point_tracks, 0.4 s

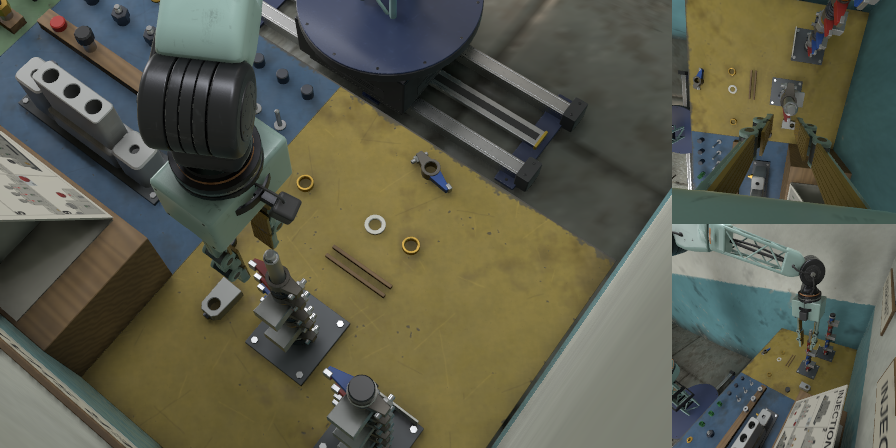R -106 31 1028, 3 39 92, -61 73 -29, 43. Camera 1223, -6 -40 -91
0: (234.9, 208.4, 0.918)
1: (265.4, 229.2, 1.037)
2: (232.3, 267.4, 1.019)

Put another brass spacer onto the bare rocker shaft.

0: (243.8, 166.3, 0.988)
1: (270.6, 189.4, 1.108)
2: (242.5, 226.3, 1.089)
